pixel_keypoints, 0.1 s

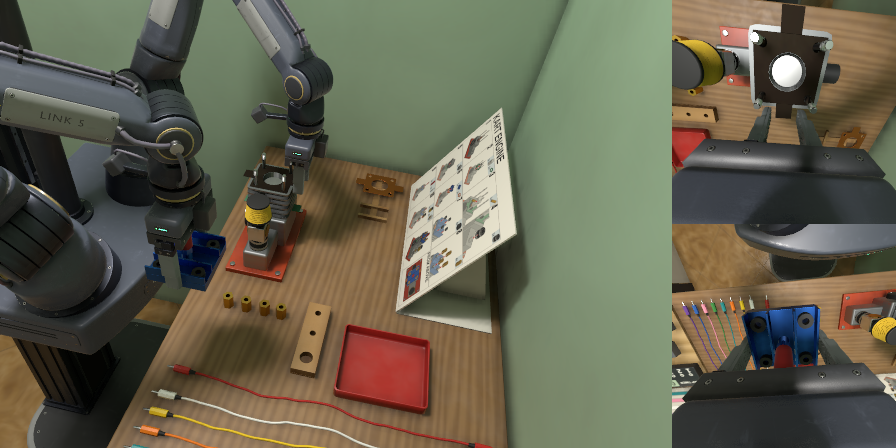R -220 48 751, -10 73 68, 19 -65 73, 88. L -71 -87 1037, -10 73 68, 19 -66 73, 36. Base. Camera 1623, 10 -73 -68

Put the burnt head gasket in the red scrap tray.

R343453499337582504365513494 L468361500466430487463439512 B500500500
